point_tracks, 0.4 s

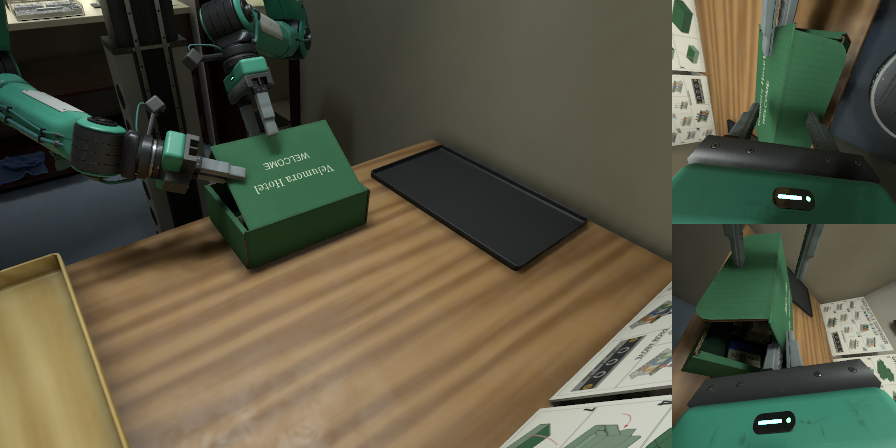R -169 -82 731, 90 15 42, 44 -38 -81, 7. L -133 -166 789, 29 95 13, -49 3 87, 70. Base. Camera 1279, 4 -80 -61
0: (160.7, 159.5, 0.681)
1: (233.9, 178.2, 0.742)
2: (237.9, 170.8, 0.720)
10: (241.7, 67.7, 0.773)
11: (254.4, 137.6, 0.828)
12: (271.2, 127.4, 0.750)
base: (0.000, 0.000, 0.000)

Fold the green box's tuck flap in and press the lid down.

0: (159.6, 164.1, 0.694)
1: (232.9, 180.1, 0.748)
2: (235.4, 173.6, 0.732)
10: (247.4, 84.1, 0.776)
11: (261.3, 152.1, 0.825)
12: (275.7, 144.5, 0.758)
